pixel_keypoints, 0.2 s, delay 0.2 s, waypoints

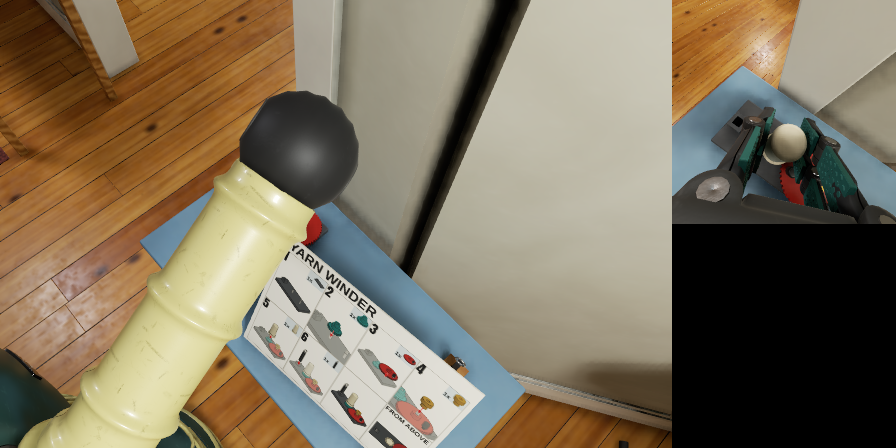R -118 -74 1236, 25 -12 96, 89 41 -18, 33. Camera 1167, 4 -45 -89

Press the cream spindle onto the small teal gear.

R425456504432440505460460502
